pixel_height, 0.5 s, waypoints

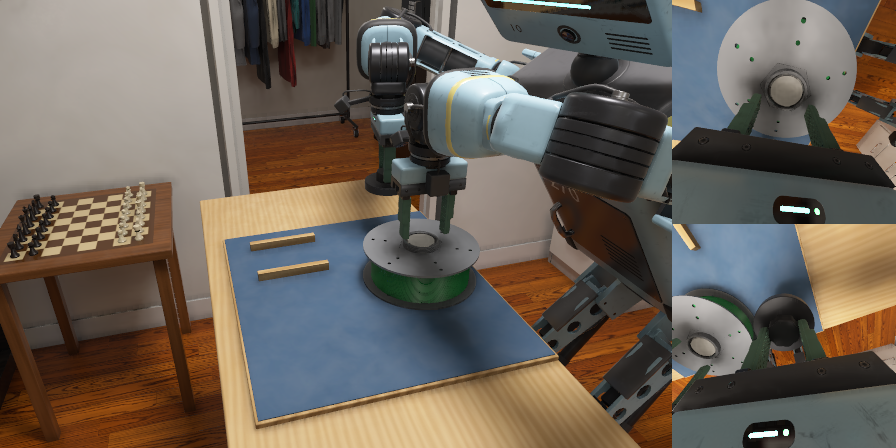R 91 398 980, 1 100 0, -10 0 100, 40. L 140 427 795, -1 100 -1, 97 2 25, 62. Base. Camera 543, -1 46 89, 100 2 0

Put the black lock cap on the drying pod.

R408191151499441500490 L464263131499500500500 B500500500
